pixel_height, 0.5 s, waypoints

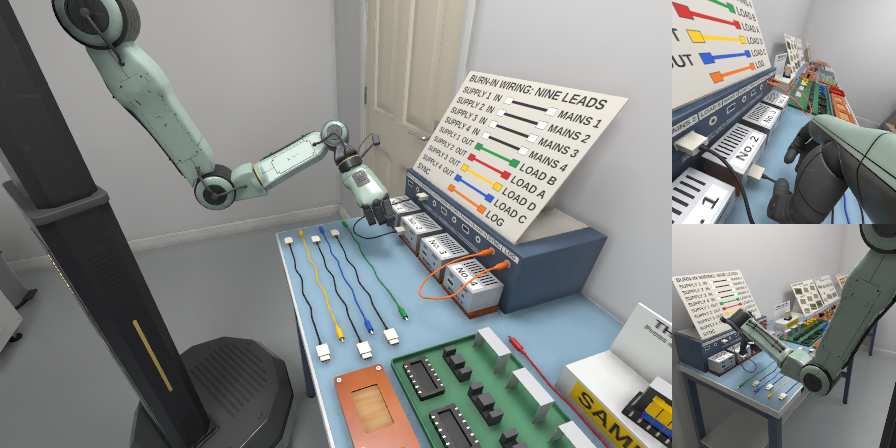R 116 464 756, 33 94 9, 27 -1 -96, 14, tips 22 33 128, 23 80 130, 8 52 89, -13 48 80. Base. Camera 547, -2 53 85, 100 4 0

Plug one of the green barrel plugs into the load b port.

R368204125500451500501t500499500i500500500m500500500r500500500 B500500500
